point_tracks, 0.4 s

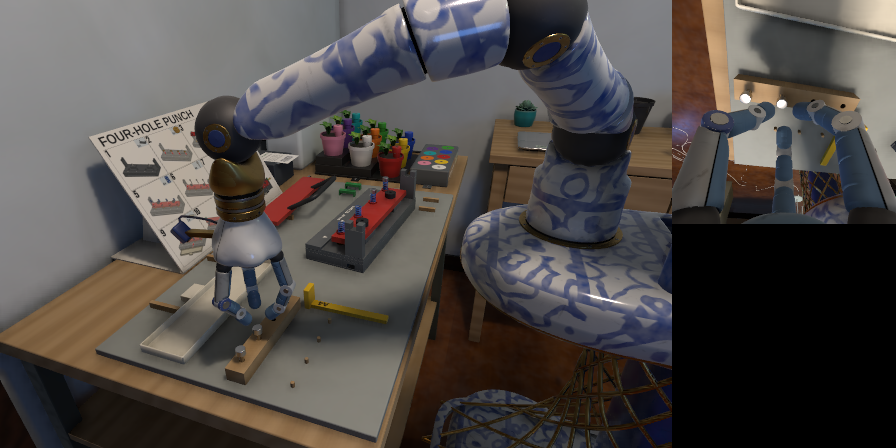R -111 118 584, 4 89 45, 65 -37 66, 23, tips 0 -19 147, 16 10 146, -17 10 147. Base. Camera 453, -3 -89 -45
0: (244.1, 231.6, 0.530)
1: (243.5, 314.8, 0.570)
2: (267.3, 299.6, 0.598)
3: (0.000, -0.019, 0.147)
4: (0.016, 0.010, 0.146)
5: (-0.017, 0.010, 0.147)
base: (0.000, 0.000, 0.000)

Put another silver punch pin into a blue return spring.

0: (244.1, 235.9, 0.533)
1: (243.2, 318.5, 0.573)
2: (266.9, 303.3, 0.601)
3: (0.000, -0.020, 0.146)
